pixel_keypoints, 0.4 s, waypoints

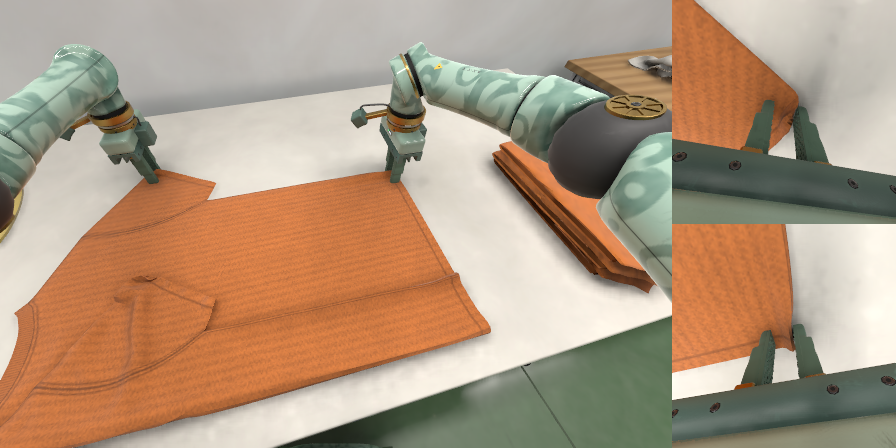R 126 -113 624, -1 62 79, -22 -77 60, 22. L -405 -112 623, 1 62 79, -21 -77 61, 23. Base. Head 0 52. Camera 1236, 0 -62 -79

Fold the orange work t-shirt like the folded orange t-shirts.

R565351503558431506552415500 L284352502319416499317432506 B500500500 E499500
